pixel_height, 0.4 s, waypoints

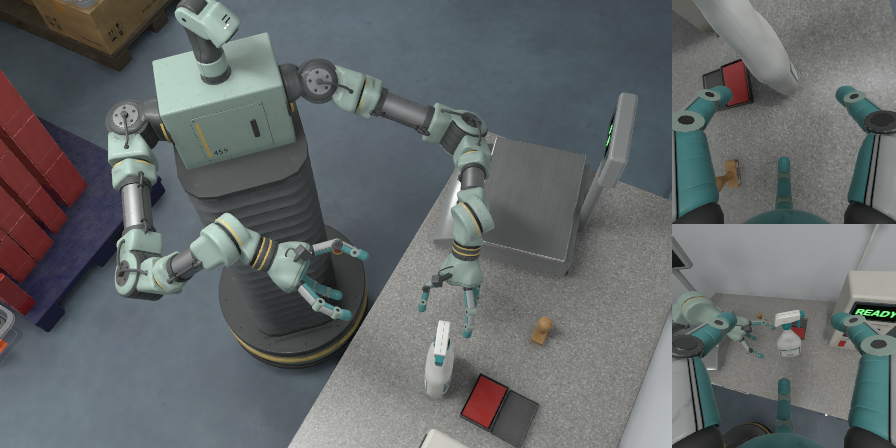R -87 1097 517, 86 45 -23, -46 53 -71, 115, tips 0 -66 147, 57 33 147, -57 33 147. L 130 1379 575, -16 82 -55, -96 0 28, 125, tips 0 71 147, 61 -35 146, -61 -35 146. Camera 1497, -8 86 51, 100 10 0

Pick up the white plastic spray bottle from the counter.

R346287400500500500501t500500500i500500500m500500500 L452320109500500500490t500494499i495503500m505503500
